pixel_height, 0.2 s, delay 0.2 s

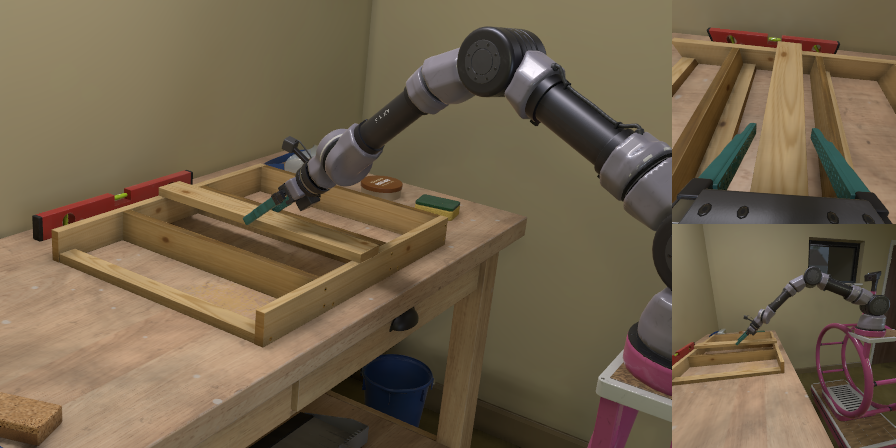R -97 655 1773, -62 66 43, 57 0 82, 80. Camera 742, 3 35 94, 100 -7 0

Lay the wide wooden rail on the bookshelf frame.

R272186148500500500500
